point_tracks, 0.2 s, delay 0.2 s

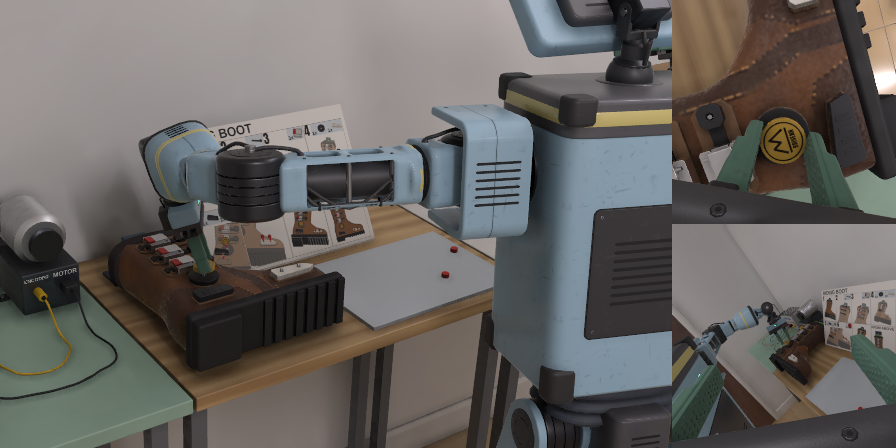R 553 -328 1939, -99 8 -12, -13 -8 99, 110. L -229 62 1806, 25 87 42, 9 41 -91, 37. Base. Camera 978, 5 -91 -42
0: (693.0, 43.0, 1.953)
1: (646.8, 44.0, 1.875)
2: (618.1, 49.9, 2.003)
10: (181.4, 198.0, 1.756)
11: (202.6, 266.4, 1.780)
12: (203.3, 251.9, 1.832)
base: (0.000, 0.000, 0.000)

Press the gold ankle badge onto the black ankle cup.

0: (693.0, 43.0, 1.953)
1: (646.8, 43.9, 1.875)
2: (618.1, 49.9, 2.003)
10: (181.4, 205.0, 1.761)
11: (202.5, 272.0, 1.789)
12: (203.2, 259.5, 1.833)
